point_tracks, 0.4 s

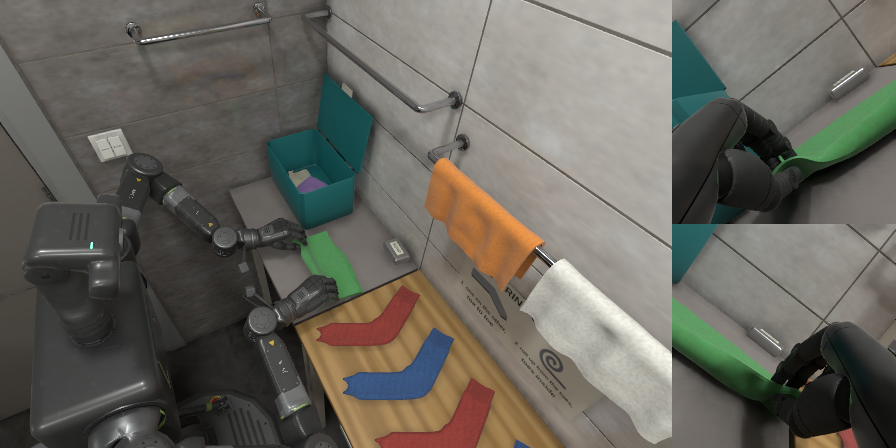R -25 182 1043, 51 20 83, 58 -80 -16, 2, tips 14 42 122, 21 58 125, 4 58 126, -12 52 121, -28 55 109. L -107 62 1157, 63 35 70, -70 63 32, 1, tips 18 -42 123, 21 -59 125, 4 -56 124, -13 -53 122, -28 -55 109. Base. Camera 1755, 0 -69 -73
0: (299.6, 287.3, 0.943)
1: (323.4, 293.0, 1.045)
2: (327.9, 286.9, 1.042)
3: (0.014, 0.042, 0.122)
4: (0.021, 0.058, 0.125)
5: (0.004, 0.058, 0.126)
6: (-0.012, 0.052, 0.121)
7: (-0.028, 0.055, 0.109)
10: (269.6, 230.3, 1.073)
11: (297.0, 245.7, 1.160)
12: (301.7, 241.4, 1.153)
13: (0.018, -0.042, 0.123)
14: (0.021, -0.059, 0.125)
15: (0.004, -0.056, 0.124)
16: (-0.013, -0.053, 0.122)
17: (-0.028, -0.055, 0.109)
base: (0.000, 0.000, 0.000)

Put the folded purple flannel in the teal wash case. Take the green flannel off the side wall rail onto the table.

0: (298.1, 288.1, 0.942)
1: (321.1, 295.4, 1.045)
2: (328.1, 285.9, 1.039)
3: (0.015, 0.032, 0.124)
4: (0.021, 0.062, 0.125)
5: (0.004, 0.061, 0.125)
6: (-0.012, 0.061, 0.121)
7: (-0.028, 0.063, 0.109)
10: (268.2, 231.2, 1.071)
11: (294.5, 247.6, 1.160)
12: (301.6, 241.0, 1.150)
13: (0.015, -0.034, 0.124)
15: (0.005, -0.060, 0.126)
16: (-0.013, -0.061, 0.122)
17: (-0.027, -0.063, 0.109)
